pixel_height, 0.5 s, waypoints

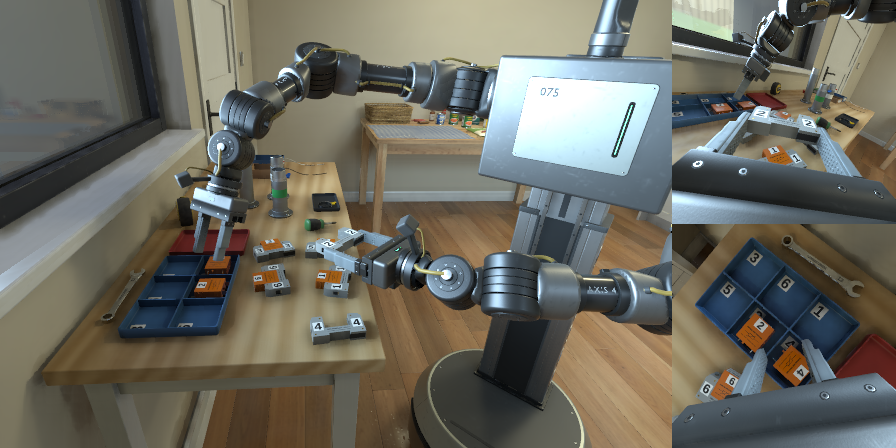R -250 381 662, -23 91 -35, -85 -1 53, 50. L 31 331 607, -76 6 65, 65 0 76, 89. Camera 445, 1 43 90, 100 -3 0

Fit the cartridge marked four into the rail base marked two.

R213243064502457499500 L347244114500500500490
